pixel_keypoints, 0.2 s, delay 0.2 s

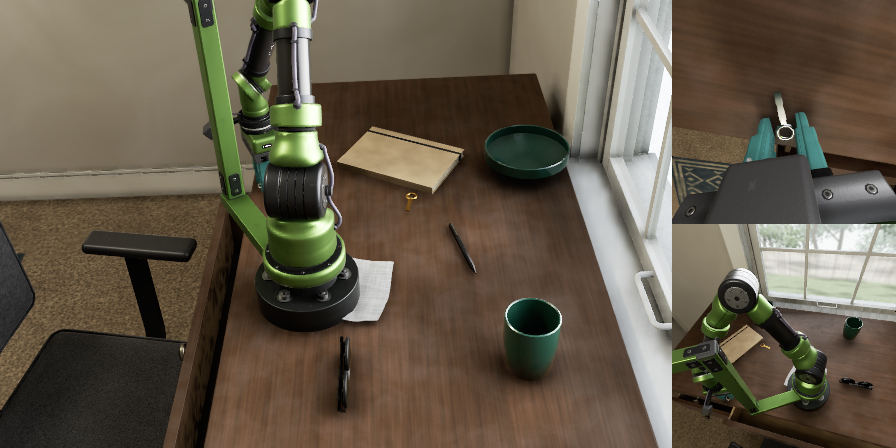R -137 -85 1658, 7 79 61, 37 55 -75, 25. Camera 950, -7 -79 -61

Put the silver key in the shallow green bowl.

R422350497428426492431434503
